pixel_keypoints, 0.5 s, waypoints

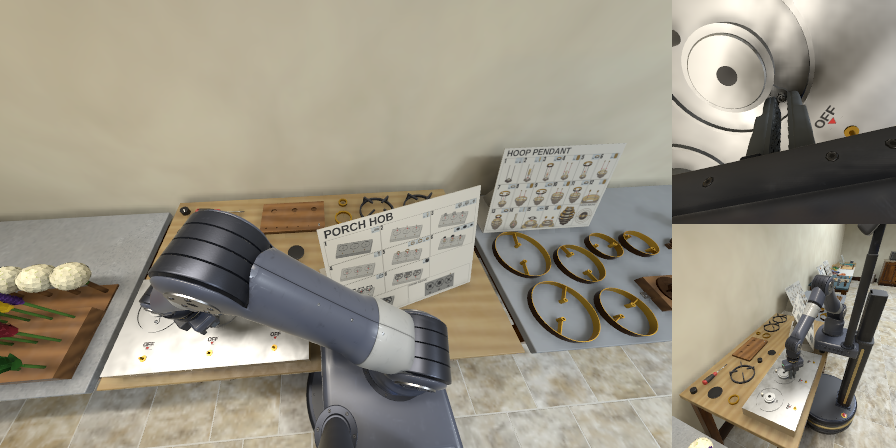R -362 283 657, 0 59 80, 78 50 -37, 10. Base. Camera 778, 0 -59 -81

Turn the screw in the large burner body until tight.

R356627497371644489385642508 B500500500
